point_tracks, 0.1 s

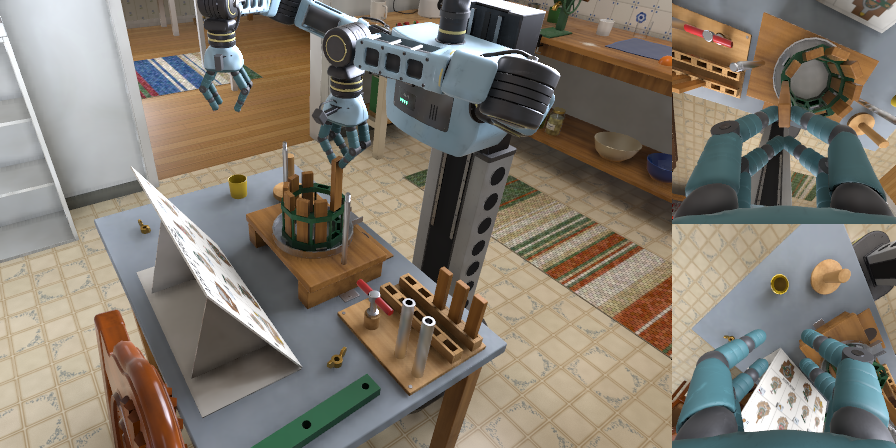R -256 -288 1131, -4 81 58, 100 6 -1, 36, tips 19 -26 131, 19 26 131, -19 26 131, -19 -26 131. L 15 -135 965, -2 81 58, -79 -37 48, 6, tips 19 11 130, 19 -11 130, -19 -5 128, -19 5 128. Base. Camera 734, 4 -81 -59
0: (222.0, 49.7, 1.061)
1: (215.3, 100.8, 1.132)
2: (238.7, 102.1, 1.131)
3: (0.019, -0.026, 0.131)
4: (0.019, 0.026, 0.131)
5: (-0.019, 0.026, 0.131)
6: (-0.019, -0.026, 0.131)
10: (344.7, 99.0, 0.896)
11: (337.6, 154.4, 0.972)
12: (347.7, 158.2, 0.959)
13: (0.019, 0.011, 0.130)
14: (0.019, -0.011, 0.130)
15: (-0.019, -0.005, 0.128)
16: (-0.019, 0.005, 0.128)
base: (0.000, 0.000, 0.000)

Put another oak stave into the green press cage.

0: (222.1, 49.7, 1.061)
1: (215.2, 100.8, 1.132)
2: (238.9, 102.1, 1.131)
10: (344.3, 102.5, 0.900)
11: (338.3, 157.8, 0.975)
12: (346.2, 160.8, 0.965)
13: (0.019, -0.007, 0.121)
14: (0.019, 0.019, 0.112)
15: (-0.019, 0.017, 0.113)
16: (-0.019, -0.018, 0.113)
